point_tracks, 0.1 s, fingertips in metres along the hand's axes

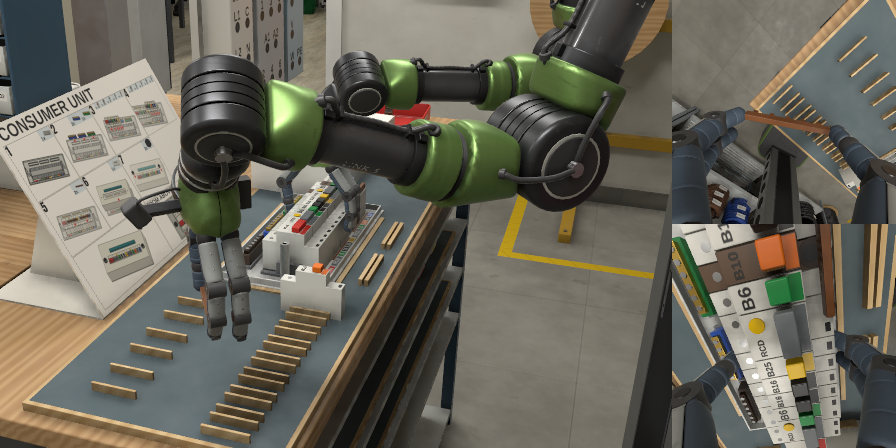R -31 -17 1392, -1 91 41, 91 18 -38, 87, tips 0 -49 146, 12 51 147, -12 60 146. L -126 80 888, -1 91 41, -38 -38 84, 89, tips 0 55 146, 12 -46 146, -12 -55 147. Base. Camera 1509, 1 -91 -41
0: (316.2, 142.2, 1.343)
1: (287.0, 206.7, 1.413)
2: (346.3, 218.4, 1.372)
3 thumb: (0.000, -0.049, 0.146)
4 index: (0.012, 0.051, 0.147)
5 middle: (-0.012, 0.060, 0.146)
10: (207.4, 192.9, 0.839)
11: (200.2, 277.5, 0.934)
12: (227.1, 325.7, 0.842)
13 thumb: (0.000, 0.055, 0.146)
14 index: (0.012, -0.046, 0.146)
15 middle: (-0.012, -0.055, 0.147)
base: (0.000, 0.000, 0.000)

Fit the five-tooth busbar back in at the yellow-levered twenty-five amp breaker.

0: (316.9, 141.0, 1.342)
1: (291.8, 206.5, 1.409)
2: (343.0, 216.4, 1.373)
3 thumb: (0.000, -0.036, 0.144)
4 index: (0.012, 0.013, 0.141)
10: (210.7, 191.1, 0.843)
11: (205.1, 278.6, 0.931)
12: (228.0, 319.6, 0.852)
13 thumb: (0.000, 0.052, 0.146)
14 index: (0.012, -0.040, 0.146)
15 middle: (-0.012, -0.056, 0.147)
